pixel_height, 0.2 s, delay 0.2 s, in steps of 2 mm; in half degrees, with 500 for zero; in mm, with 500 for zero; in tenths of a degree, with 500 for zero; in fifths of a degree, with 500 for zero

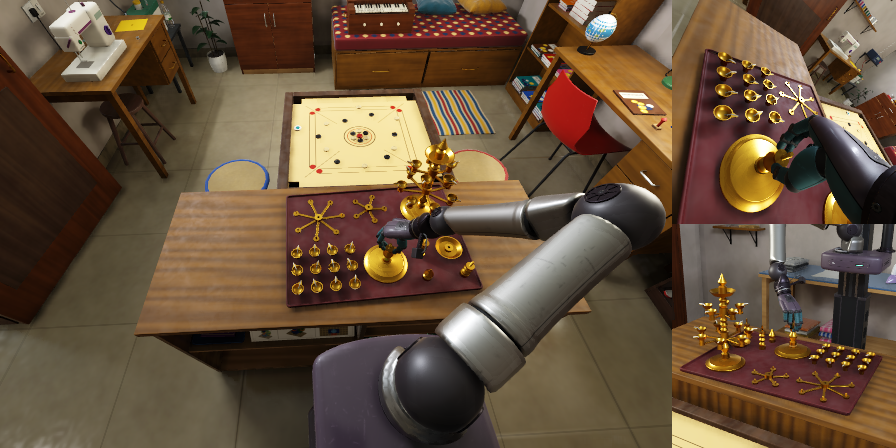R 173 822 490, 0 100 -1, -87 0 50, 20, tips 17 30 123, 23 65 124, 6 66 124, -10 40 63, -21 39 56. Base. Head -6 54. Camera 1716, 0 81 58, 100 0 0

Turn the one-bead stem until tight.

R389246448501556500485t500519494i499492498m500491497r500500495l500501496 B500500500 E500500
